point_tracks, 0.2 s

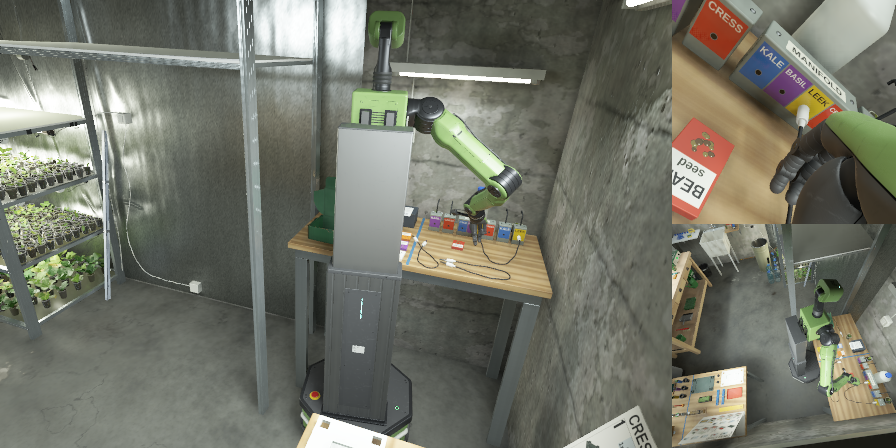R 615 74 1774, 11 95 30, 48 -31 82, 25, tips 15 27 124, 24 67 125, 6 67 125, -10 41 66. Base. Camera 1688, 4 -92 -40
0: (475.1, 213.7, 1.739)
1: (474.2, 241.7, 1.756)
2: (476.3, 238.1, 1.793)
3: (0.015, 0.027, 0.124)
4: (0.024, 0.067, 0.125)
5: (0.006, 0.067, 0.125)
6: (-0.010, 0.041, 0.066)
base: (0.000, 0.000, 0.000)

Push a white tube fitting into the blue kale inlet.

0: (466.5, 213.7, 1.719)
1: (465.5, 242.0, 1.735)
2: (466.0, 238.3, 1.776)
3: (0.015, 0.026, 0.124)
6: (-0.010, 0.041, 0.065)
